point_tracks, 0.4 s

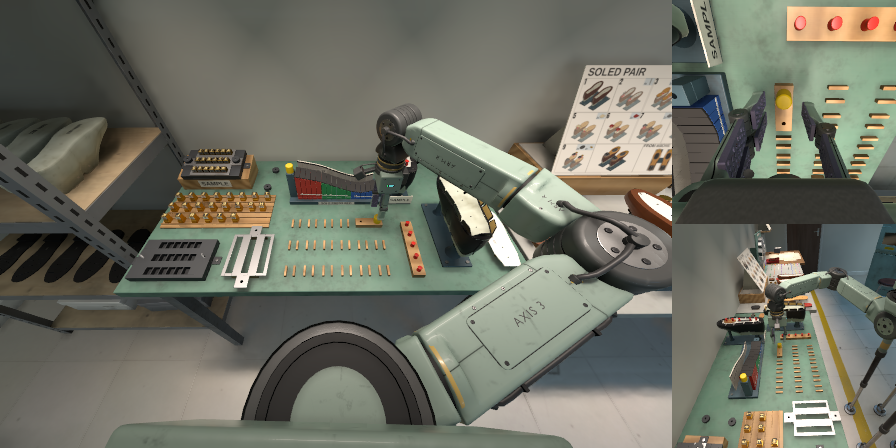R 128 -46 648, 0 64 77, 1 77 -64, 42. Base. Head 1 50. Camera 542, 0 -64 -77
0: (386.7, 173.6, 0.555)
1: (377.7, 199.6, 0.667)
2: (380.6, 215.1, 0.628)
base: (0.000, 0.000, 0.000)
head: (0.020, 0.878)

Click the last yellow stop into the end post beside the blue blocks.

0: (385.1, 179.3, 0.569)
1: (376.7, 204.4, 0.679)
2: (379.2, 218.7, 0.643)
